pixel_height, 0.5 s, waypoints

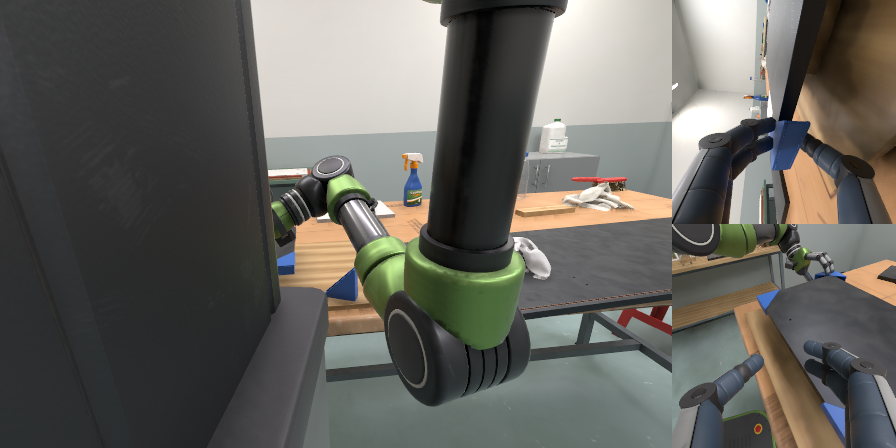R -208 224 563, -81 52 26, 30 -1 95, 43, tips 0 -31 145, 12 29 146, -12 29 146. L -495 292 820, 90 21 38, -18 98 -11, 17, tips 0 18 144, 12 -16 146, -12 -17 146. Base. Camera 367, -1 31 95, 100 3 0

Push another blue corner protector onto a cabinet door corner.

R229247143500500500501t500499500i500501500m500501500 L162238076499500501485t500487495i500513494m500513495 B500500500
